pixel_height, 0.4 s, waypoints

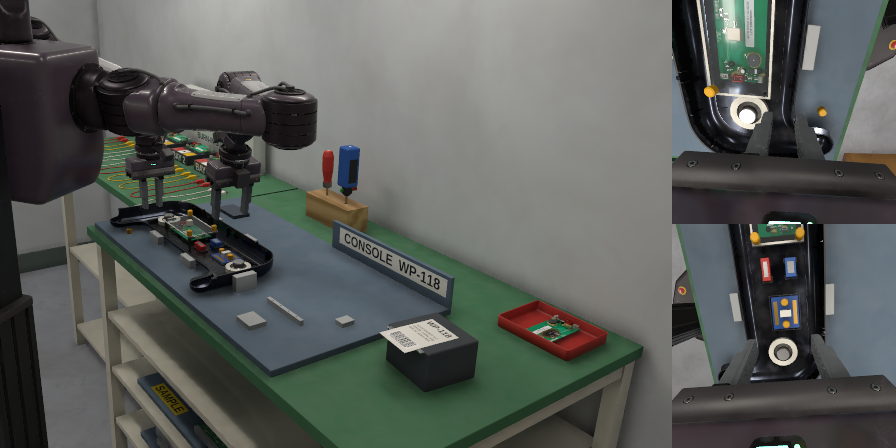R -214 519 1486, -10 98 14, 80 0 61, 62. L -439 576 1685, 0 100 1, -80 1 -60, 26. Base. Camera 664, 1 34 94, 100 -4 0

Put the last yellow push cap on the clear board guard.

R230210145 L127213066499500500500 B500500500
